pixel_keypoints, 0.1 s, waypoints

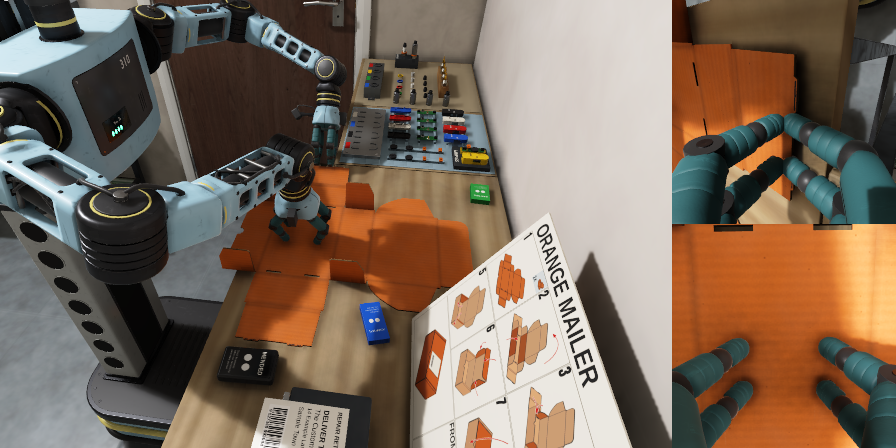R -70 14 912, 4 57 82, 99 9 -11, 49, tips 18 -33 131, 19 33 131, -19 33 131, -19 -33 130. L -31 -161 1108, -8 99 8, 12 -7 99, 0, tips 18 6 131, 19 -7 130, -19 -7 131, -19 6 130. Base. Camera 634, 0 -75 -66

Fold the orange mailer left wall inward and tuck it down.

R459461504449510505483515505t500500500i500500500m500500501r500499502 L491323480487396484485395476t500491497i500506497m500507497r500494497 B500500500
